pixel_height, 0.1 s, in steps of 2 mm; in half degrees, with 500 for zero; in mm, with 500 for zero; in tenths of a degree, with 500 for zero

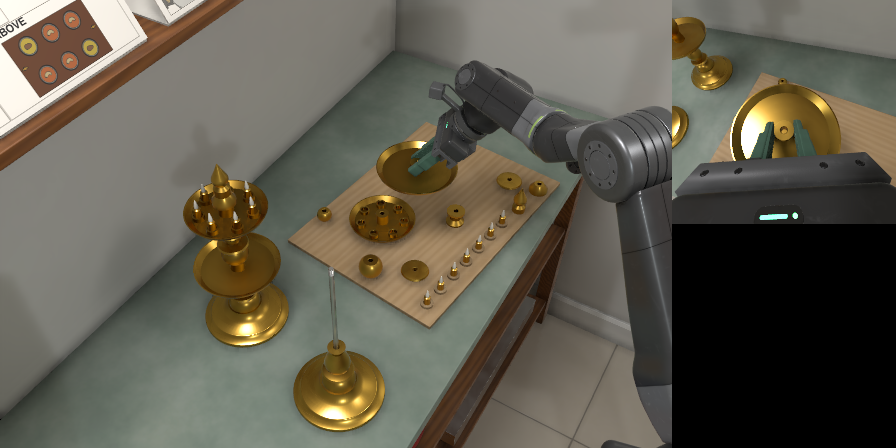R 119 917 1052, -62 77 14, 22 0 97, 27. Base. Camera 1912, -3 72 70, 100 4 0

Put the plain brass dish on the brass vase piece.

R409165512500489500474
